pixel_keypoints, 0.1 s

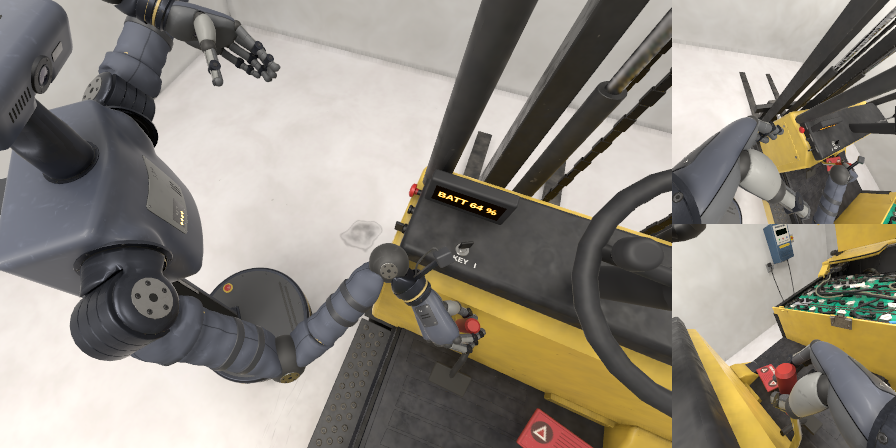R 272 203 620, 83 23 51, 4 89 -46, 14, tips 15 30 125, 24 57 127, 7 61 126, -10 40 67, -21 39 59. L -149 -253 525, 55 83 9, -61 47 -64, 96, tips 15 12 123, 21 -106 124, 4 -106 125, -13 -107 122, -28 -104 102. Camera 1766, -4 -46 -89

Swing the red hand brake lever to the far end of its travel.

R594647501634644496636661506t504535484i496483492m498482492r500500497l501500497 L369178500
